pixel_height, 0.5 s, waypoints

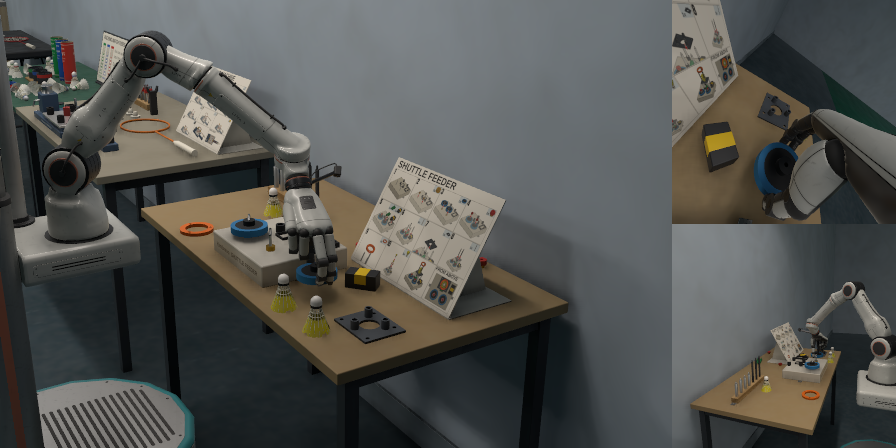R -45 806 1882, 0 100 0, 31 0 -95, 92, tips 21 11 177, 34 123 178, 9 124 178, -14 59 81, -31 59 73. Base. Camera 875, 0 35 94, 100 0 0

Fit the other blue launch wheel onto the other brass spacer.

R291228142500528501485t501520499i500490500m500489499r500501499l500500499
